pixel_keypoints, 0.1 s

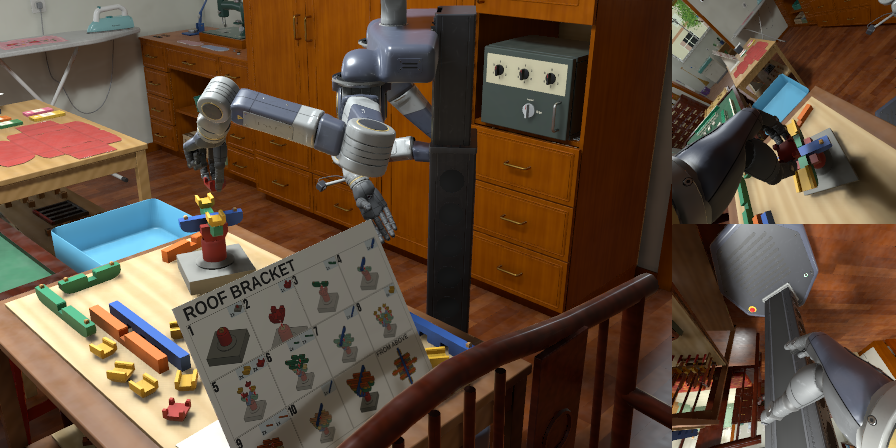R 111 -2 2112, 27 49 -83, 37 74 56, 96, tips 15 -12 123, 21 106 124, 4 106 125, -13 107 122, -28 104 102. L -260 -92 1644, 1 91 41, 47 35 -81, 31, tips 15 -23 125, 23 -70 125, 6 -69 125, -10 -42 56, -22 -42 51. Base. Camera 1606, -3 -92 -40

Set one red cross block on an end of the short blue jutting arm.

R526467500t500500500 L385345510392428514388420507t501485497i499507498m500508497r500499500l501501500 B500500500
